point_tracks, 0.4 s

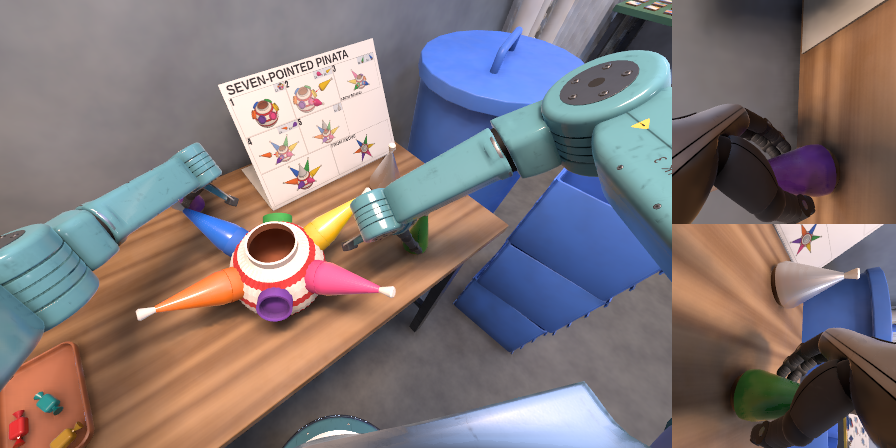R 178 21 642, 57 57 59, 16 -78 60, 59, tips 15 7 125, 21 79 125, 4 83 125. L -360 -71 712, -57 55 61, 10 78 -61, 55, tips 15 -11 124, 21 -81 125, 4 -83 125. Base. Camera 570, 0 -61 -79
0: (391.3, 198.5, 0.571)
1: (416.5, 247.6, 0.618)
2: (416.1, 218.8, 0.666)
3: (0.015, 0.007, 0.125)
4: (0.021, 0.079, 0.125)
5: (0.004, 0.083, 0.125)
10: (201.4, 160.4, 0.639)
11: (183.4, 205.5, 0.689)
12: (189.9, 183.0, 0.735)
13: (0.015, -0.011, 0.124)
14: (0.021, -0.081, 0.125)
15: (0.004, -0.083, 0.125)
base: (0.000, 0.000, 0.000)

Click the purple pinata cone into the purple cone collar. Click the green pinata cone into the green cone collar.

0: (391.3, 198.4, 0.571)
1: (416.4, 244.9, 0.622)
2: (416.2, 221.0, 0.661)
3: (0.015, 0.014, 0.125)
4: (0.021, 0.071, 0.125)
5: (0.004, 0.075, 0.125)
10: (201.4, 160.3, 0.639)
11: (184.0, 203.2, 0.693)
12: (189.4, 184.8, 0.731)
13: (0.015, -0.018, 0.124)
14: (0.021, -0.072, 0.125)
15: (0.004, -0.075, 0.125)
